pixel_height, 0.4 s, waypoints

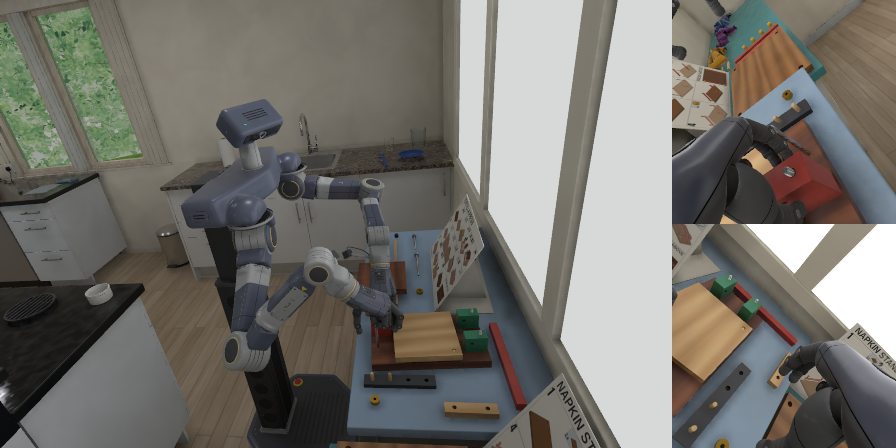R 18 645 726, 0 100 0, 100 0 3, 71, tips 15 3 124, 24 90 125, 7 89 125, -10 40 66, -21 39 60. L 35 773 937, 0 100 0, 8 0 100, 44, tips 14 -17 124, 24 -76 126, 6 -76 126, -10 -41 63, -22 -40 57. Base. Camera 887, -6 43 90, 99 13 0

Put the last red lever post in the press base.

R376326242500500500501t500500500i500500500r500500500l500500500 L377301154500500500501t500500500i500500500m500500500r500501503l500500502 B500500500
